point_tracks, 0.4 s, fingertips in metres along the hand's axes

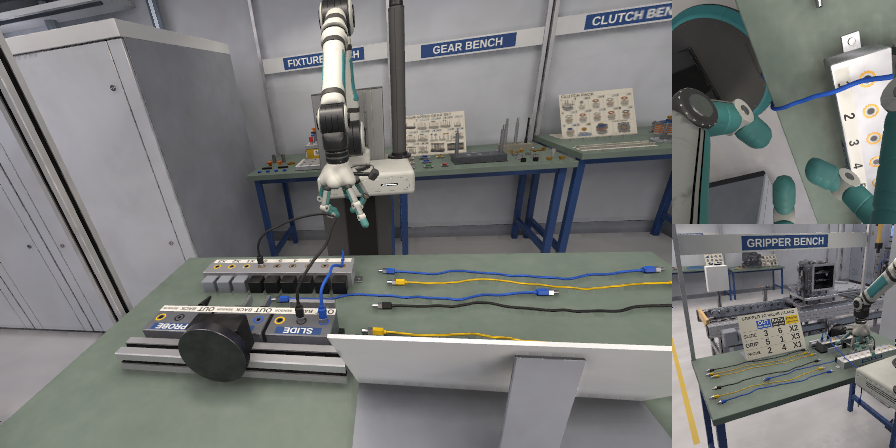R 20 -29 853, 10 90 43, -98 16 -11, 36, tips 0 -28 132, 111 -36 131, 14 20 132, -14 20 133, -109 -36 132. Base. Camera 473, -11 -91 -41
0: (337.8, 171.2, 0.801)
1: (351.8, 211.2, 0.855)
2: (332.3, 214.4, 0.850)
3 thumb: (0.000, -0.028, 0.132)
4 index: (0.111, -0.036, 0.131)
5 middle: (0.014, 0.020, 0.132)
6 ring: (-0.014, 0.020, 0.133)
7 little: (-0.109, -0.036, 0.132)
base: (0.000, 0.000, 0.000)

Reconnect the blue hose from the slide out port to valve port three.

0: (337.6, 194.4, 0.839)
1: (350.6, 232.0, 0.889)
2: (332.9, 234.7, 0.886)
3 thumb: (0.000, -0.025, 0.132)
4 index: (0.113, -0.037, 0.129)
5 middle: (0.014, 0.018, 0.132)
6 ring: (-0.014, 0.019, 0.133)
7 little: (-0.112, -0.037, 0.129)
